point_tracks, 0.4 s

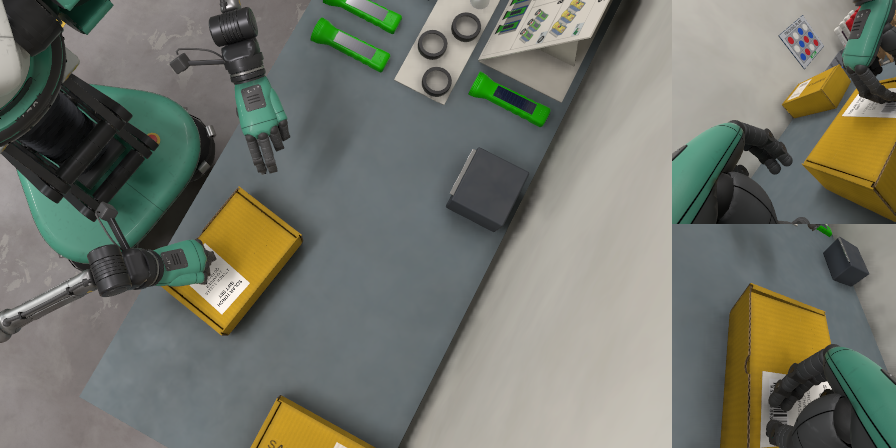R -267 74 1241, -8 27 96, 93 -34 17, 13, tips 15 34 124, 24 59 126, 7 65 129, -10 40 66, -22 39 59. L -129 -126 1208, 13 56 82, -26 -78 57, 51, tips 15 -14 124, 23 -80 125, 6 -80 125, -10 -40 66, -22 -39 59. Base. Camera 1339, 0 -17 -99
0: (178.9, 248.5, 1.126)
1: (179.6, 266.9, 1.238)
2: (197.1, 260.6, 1.244)
3: (0.015, 0.034, 0.124)
4: (0.024, 0.059, 0.126)
5: (0.007, 0.065, 0.129)
6: (-0.010, 0.040, 0.066)
7: (-0.022, 0.039, 0.059)
10: (246.2, 104.5, 1.109)
11: (258.4, 137.5, 1.228)
12: (266.2, 166.6, 1.188)
13: (0.015, -0.014, 0.124)
14: (0.023, -0.080, 0.125)
15: (0.006, -0.080, 0.125)
16: (-0.010, -0.040, 0.066)
17: (-0.022, -0.039, 0.059)
base: (0.000, 0.000, 0.000)

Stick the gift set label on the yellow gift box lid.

0: (153.1, 262.3, 1.090)
1: (153.6, 279.4, 1.205)
2: (191.7, 268.6, 1.208)
3: (0.015, 0.013, 0.124)
4: (0.024, 0.080, 0.126)
5: (0.006, 0.080, 0.126)
6: (-0.010, 0.041, 0.067)
7: (-0.021, 0.039, 0.059)
10: (246.0, 104.6, 1.109)
11: (258.2, 137.5, 1.228)
12: (266.1, 166.6, 1.187)
14: (0.024, -0.080, 0.125)
17: (-0.021, -0.039, 0.058)
